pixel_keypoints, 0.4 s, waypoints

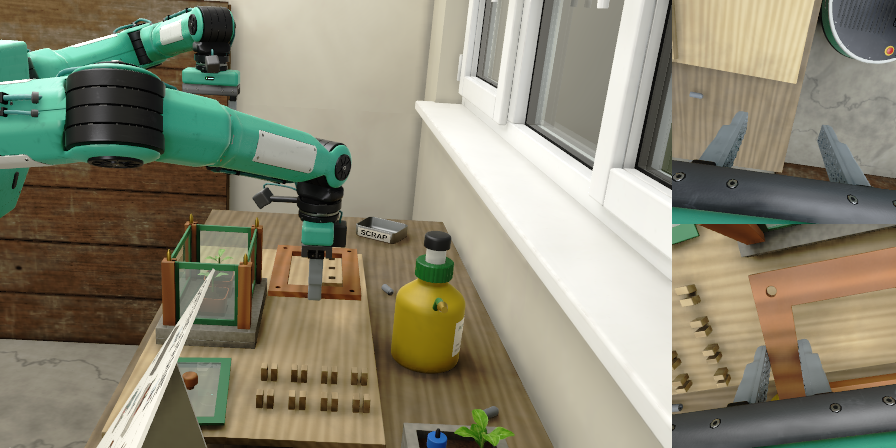R -34 103 1096, -6 95 32, -1 -32 95, 28. L -260 -199 1412, -6 94 33, -100 -5 -3, 70. Base. Camera 567, 6 -94 -32

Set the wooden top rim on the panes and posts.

R470410472466524485466516462 L376270500 B500500500
